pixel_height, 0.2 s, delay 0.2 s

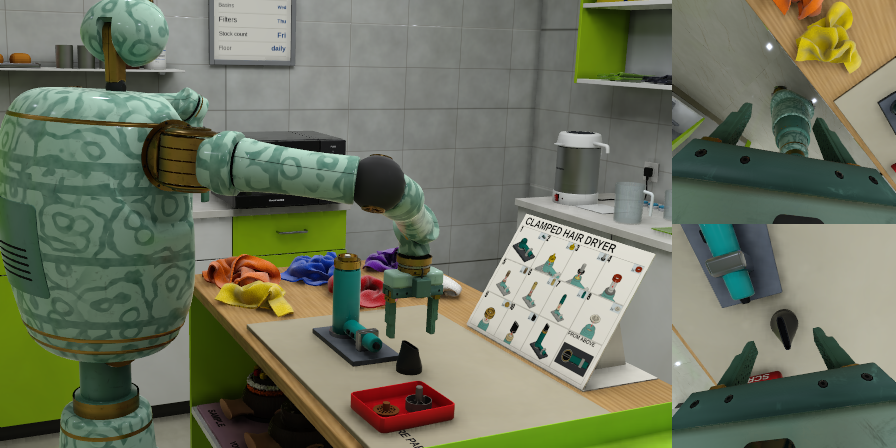R 163 548 1613, -1 100 -1, 92 1 38, 78. L -342 360 2016, -1 100 0, 85 0 -53, 86. Base. Camera 647, 1 21 98, 100 -3 0

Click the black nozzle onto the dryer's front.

R408356041500500499500 L189194287 B500500500
